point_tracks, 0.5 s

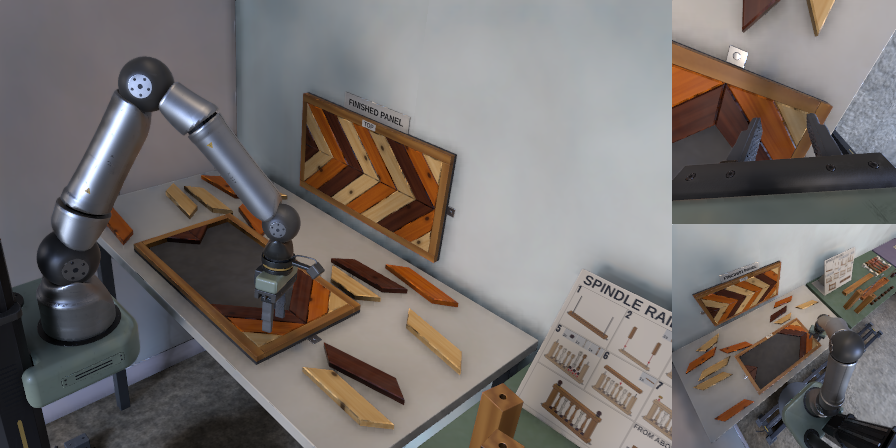R -132 202 1326, -10 91 40, -34 34 -88, 53. Base. Camera 888, 6 -87 -49
0: (276.7, 267.9, 1.279)
1: (280.1, 309.8, 1.358)
2: (265.4, 326.1, 1.294)
base: (0.000, 0.000, 0.000)

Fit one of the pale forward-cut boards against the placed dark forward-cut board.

0: (325.9, 307.0, 1.185)
1: (334.3, 348.2, 1.266)
2: (308.3, 364.1, 1.218)
